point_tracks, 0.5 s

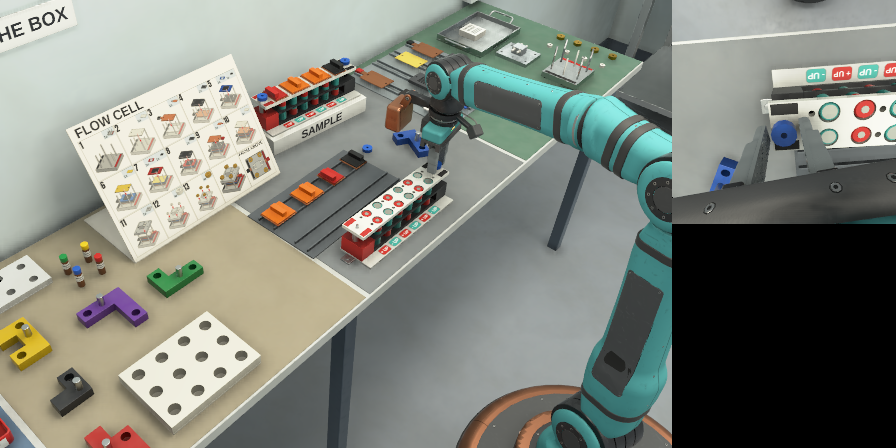R 229 -138 1541, -3 73 68, -55 56 -62, 33. Camera 1030, 3 -73 -68
0: (442.6, 118.5, 1.460)
1: (440.5, 156.7, 1.558)
2: (430.1, 168.3, 1.525)

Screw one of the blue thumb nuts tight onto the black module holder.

0: (442.7, 118.5, 1.460)
1: (427.6, 156.8, 1.557)
2: (443.4, 168.4, 1.526)
